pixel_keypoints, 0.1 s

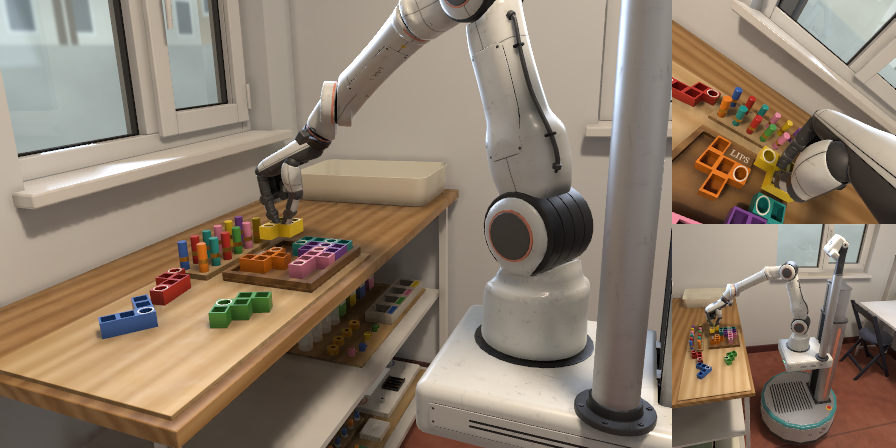R -122 -9 1293, 0 96 28, -87 -14 47, 0, tips 21 54 176, 23 77 178, 9 64 89, -15 61 79, -31 59 72. Base. Camera 426, -5 -96 -27

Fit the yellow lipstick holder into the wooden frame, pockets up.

R444419503449498504442497504t501511496i502488496m500500500r500501500l501500500 B500500500
